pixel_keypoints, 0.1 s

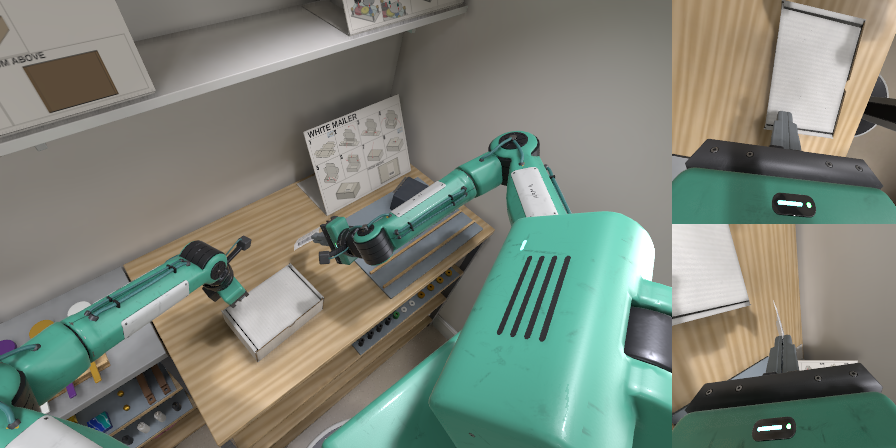R -48 37 961, -63 -4 78, -38 -86 -35, 0. L -242 178 914, 11 49 87, 68 60 -43, 0. Base. Camera 1799, 8 -63 -77

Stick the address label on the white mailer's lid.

R506533486474541478469528473 L384579500406610498399599502 B500500500
